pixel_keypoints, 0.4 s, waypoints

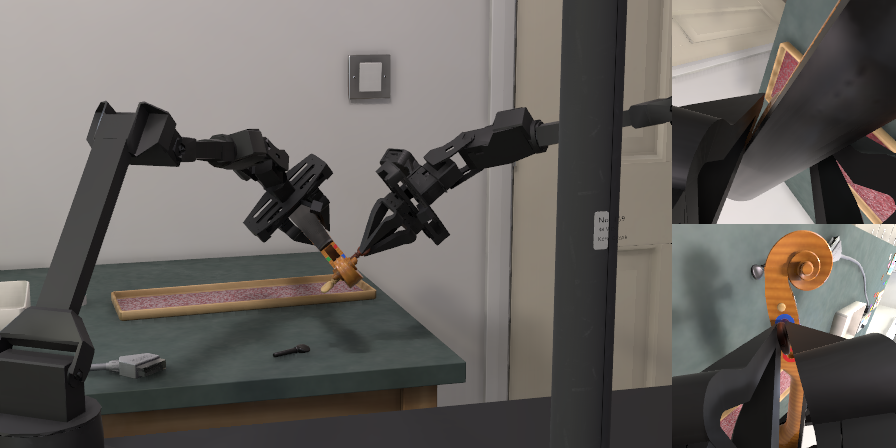R 43 32 1555, -74 67 -3, -52 -60 -60, 5. L -31 12 1722, 44 56 70, -69 71 -14, 29. Camera 461, -1 -98 -18

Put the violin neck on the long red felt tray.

R592447500534540497525524503 L444443500472523500488498499
